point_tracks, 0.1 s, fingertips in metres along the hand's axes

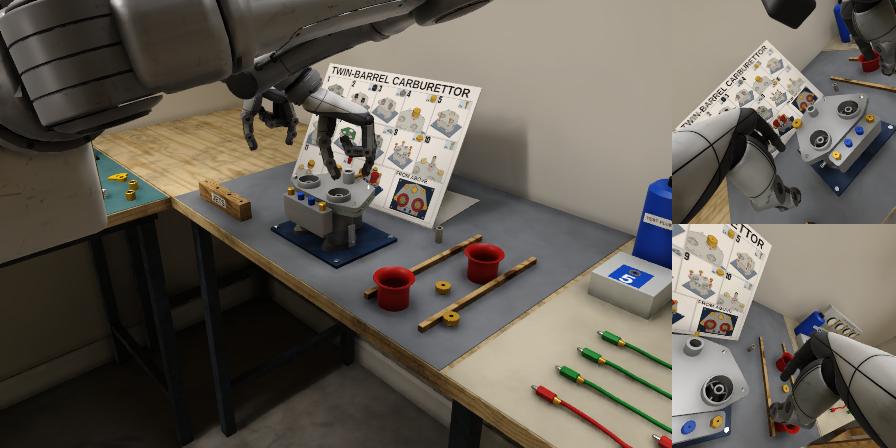R 25 -94 970, 9 93 35, 99 -12 5, 20, tips 14 25 134, 17 76 136, 7 47 80, -11 43 71. L -127 -164 1119, 1 89 45, -90 21 -38, 36, tips 13 -15 134, 16 -87 135, 7 -47 80, -11 -43 71. Base. Camera 537, -2 -89 -45
0: (343.6, 97.0, 0.928)
1: (338.0, 169.4, 0.969)
2: (361.4, 166.7, 0.971)
3 thumb: (0.014, 0.025, 0.134)
4 index: (0.017, 0.076, 0.136)
5 middle: (0.007, 0.047, 0.080)
6 ring: (-0.011, 0.043, 0.071)
10: (266.3, 78.3, 1.065)
11: (256.9, 142.0, 1.108)
12: (283.9, 137.6, 1.129)
13 thumb: (0.013, -0.015, 0.134)
14 index: (0.016, -0.087, 0.135)
15 middle: (0.007, -0.047, 0.080)
16 ring: (-0.011, -0.043, 0.071)
base: (0.000, 0.000, 0.000)

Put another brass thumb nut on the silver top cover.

0: (343.6, 97.2, 0.933)
1: (338.0, 169.3, 0.973)
2: (361.4, 166.7, 0.975)
3 thumb: (0.015, 0.025, 0.135)
4 index: (0.016, 0.076, 0.136)
10: (266.7, 79.0, 1.070)
11: (257.2, 142.4, 1.113)
12: (284.3, 138.1, 1.134)
13 thumb: (0.013, -0.014, 0.134)
base: (-0.012, -0.007, -0.018)
